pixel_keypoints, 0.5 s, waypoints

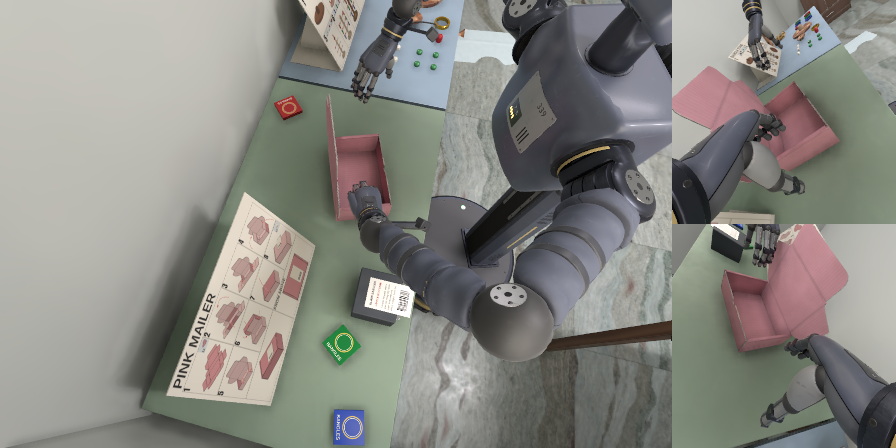R 119 -401 1046, -1 38 92, -66 69 -29, 96, tips 15 -12 123, 21 106 124, 4 106 125, -12 107 121, -28 105 102. L 82 -34 925, -3 24 97, 9 97 -24, 83, tips 15 3 125, 21 -96 125, 4 -96 125, -12 -95 123, -27 -93 108. Base. Camera 973, 1 -39 -92

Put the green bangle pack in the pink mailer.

R545244501t500500500i500500499m500500500r500499500l500499500 L542481487538520502525459481t500504500i500497500m500496500r500495499l499494497
